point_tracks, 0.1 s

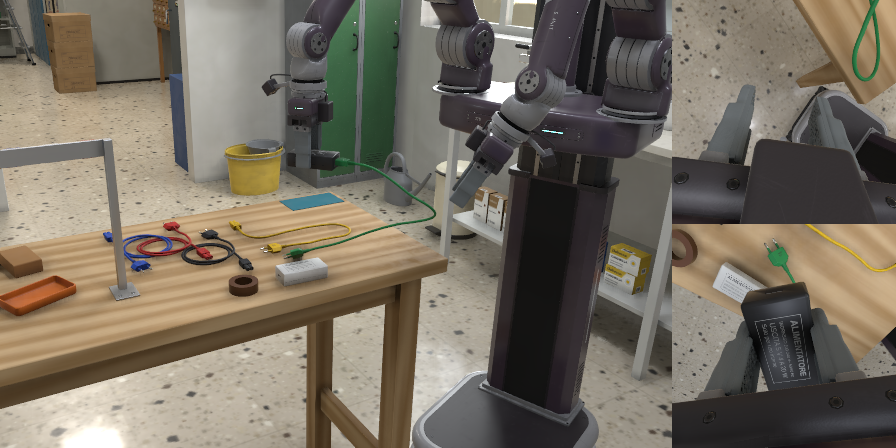R -54 -130 1341, -1 93 36, 32 -34 88, 45. L 221 -54 1203, -50 76 42, 24 -35 91, 49. Base. Camera 595, 2 -93 -37
0: (307.3, 96.2, 1.298)
1: (301.4, 161.4, 1.312)
2: (313.3, 153.1, 1.369)
10: (501.0, 137.3, 1.152)
11: (461.4, 186.4, 1.234)
12: (458.5, 198.4, 1.171)
base: (0.000, 0.000, 0.000)

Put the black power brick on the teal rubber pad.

0: (315.6, 69.6, 1.293)
1: (307.8, 134.4, 1.314)
2: (321.6, 128.8, 1.359)
10: (518.3, 135.0, 1.134)
11: (478.1, 185.5, 1.217)
12: (475.9, 197.8, 1.154)
base: (0.000, 0.000, 0.001)
